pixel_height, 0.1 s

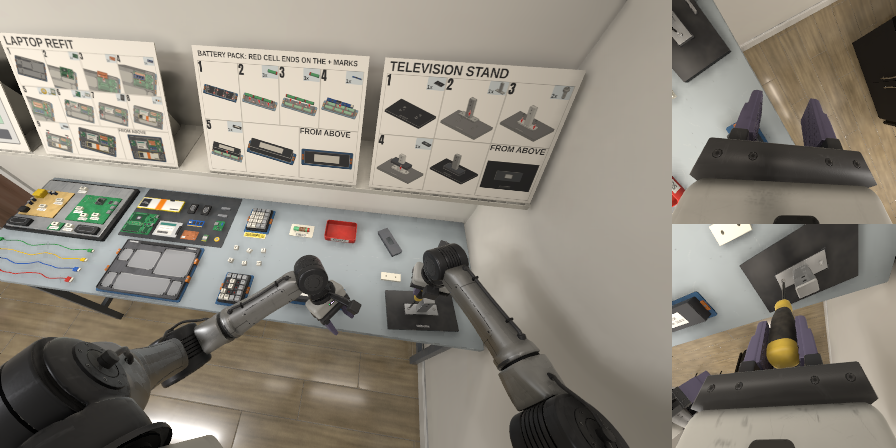R 245 710 259, 0 100 0, 96 0 -28, 29. L 9 729 181, 41 82 -41, -71 0 -71, 50. Base. Head 40 56. Camera 911, 0 83 56, 100 0 0

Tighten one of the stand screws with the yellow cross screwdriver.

R423288201500499500472 L339319182 B500500500 E500500
